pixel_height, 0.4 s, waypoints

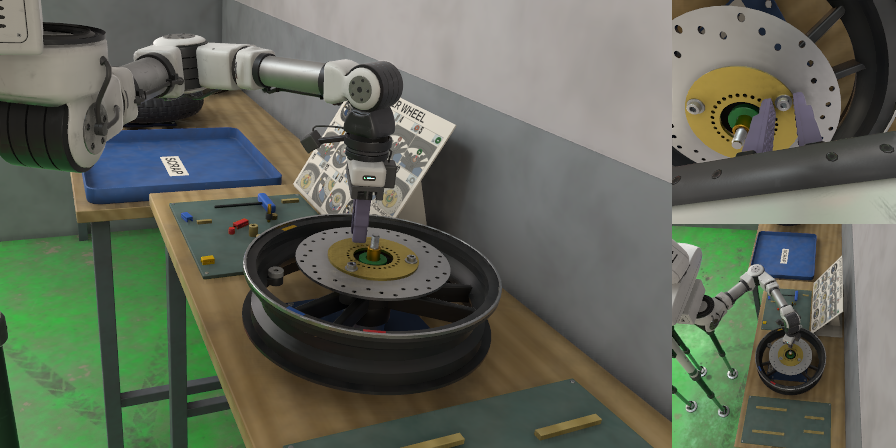R 69 402 905, 0 100 0, -5 0 100, 21. Base. Camera 541, 3 40 92, 100 -8 0

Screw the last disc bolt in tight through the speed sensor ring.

R358229139499401500500
